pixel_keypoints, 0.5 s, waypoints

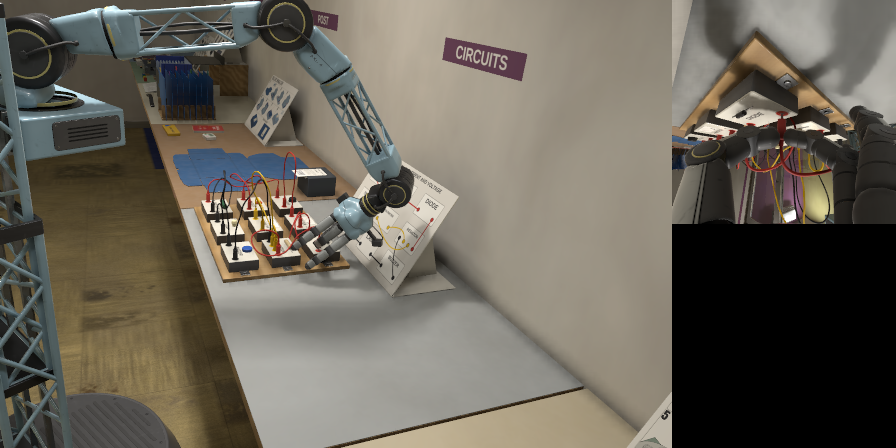R -42 47 1507, -69 50 52, -41 33 -85, 4, tips 0 -17 159, 30 94 176, 0 10 161, -30 94 177. Base. Camera 712, 8 -92 -39

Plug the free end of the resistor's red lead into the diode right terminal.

R513499505483530502482532507t500517490i500500500m500475482r500500500 B500500500
